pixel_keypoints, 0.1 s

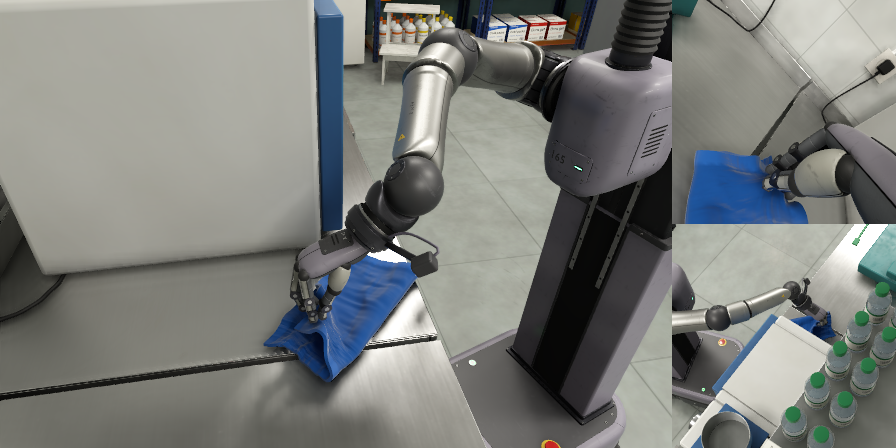R -24 112 646, -13 86 49, -97 -2 -22, 0, tips 12 33 106, 18 44 106, 2 44 106, -10 38 102. Camera 1437, 0 -80 -60

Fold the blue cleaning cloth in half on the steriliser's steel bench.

R498502500492622499476622499t504534483i498481491m502489494r500500500
